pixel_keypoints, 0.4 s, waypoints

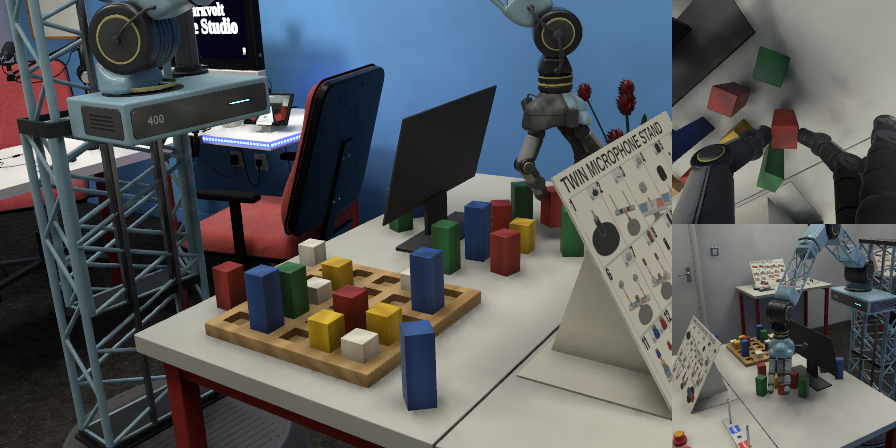R 402 -70 1419, 8 95 32, 96 -16 23, 29, tips 0 -27 175, 30 117 163, 0 26 177, -30 118 163. Camera 1302, -7 -95 -31

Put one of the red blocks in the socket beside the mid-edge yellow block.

R690300453682404456698398457t500521492i500489507m500466485r500490507
